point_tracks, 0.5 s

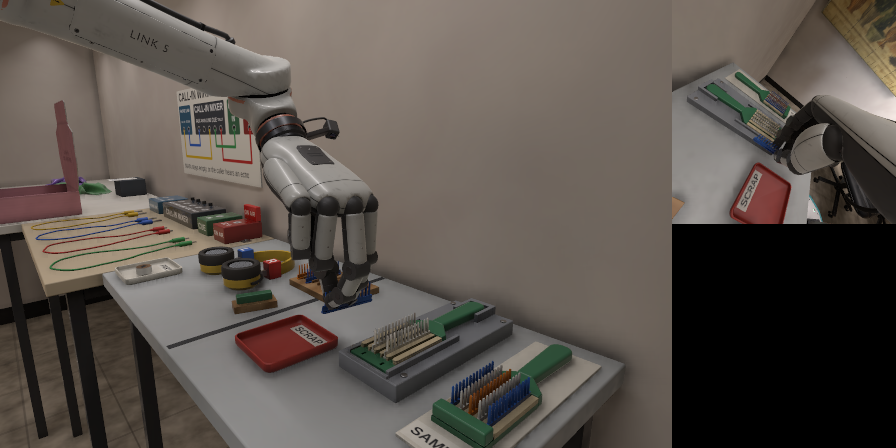R 1 81 527, 1 99 16, 63 12 -76, 0, tips 21 57 176, 34 77 178, 8 75 178, -14 59 80, -31 59 73. Camera 285, -2 -98 -22
0: (334.3, 192.0, 0.507)
1: (330.4, 286.6, 0.535)
2: (340.7, 290.4, 0.520)
3: (0.021, 0.057, 0.176)
4: (0.034, 0.077, 0.178)
5: (0.008, 0.075, 0.178)
6: (-0.014, 0.059, 0.080)
7: (-0.031, 0.059, 0.073)

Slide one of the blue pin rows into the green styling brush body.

0: (345.3, 225.1, 0.416)
1: (339.7, 339.2, 0.439)
2: (352.9, 345.3, 0.423)
3: (0.023, 0.073, 0.171)
4: (0.032, 0.069, 0.175)
5: (0.008, 0.067, 0.174)
6: (-0.015, 0.061, 0.080)
7: (-0.031, 0.060, 0.072)
